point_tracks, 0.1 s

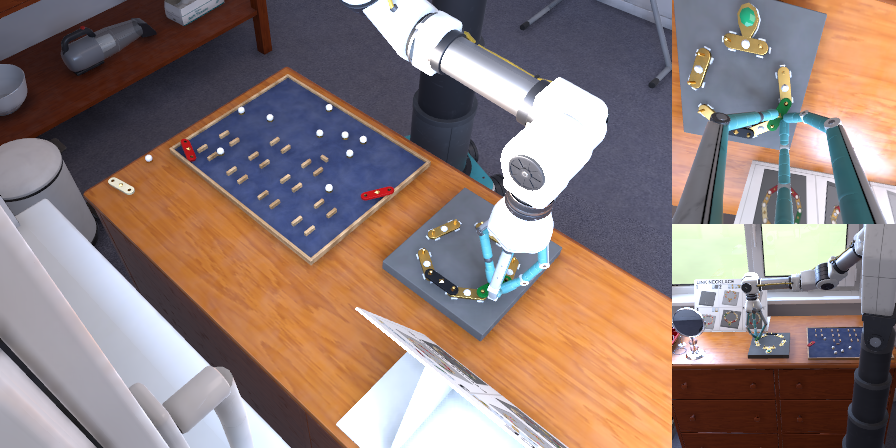R 251 96 934, 4 60 80, 47 69 -54, 5, tips 0 -17 199, 3 3 199, -5 3 199. Base. Camera 837, -3 -63 -78
0: (514.0, 240.6, 0.838)
1: (493.4, 279.6, 0.941)
2: (503.6, 292.0, 0.927)
3: (0.000, -0.017, 0.199)
4: (0.003, 0.003, 0.199)
5: (-0.005, 0.003, 0.199)
base: (0.000, 0.000, 0.000)

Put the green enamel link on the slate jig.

0: (513.2, 241.6, 0.841)
1: (493.9, 281.7, 0.942)
2: (501.9, 291.4, 0.931)
3: (0.000, -0.014, 0.198)
4: (0.002, 0.001, 0.196)
5: (-0.004, 0.002, 0.196)
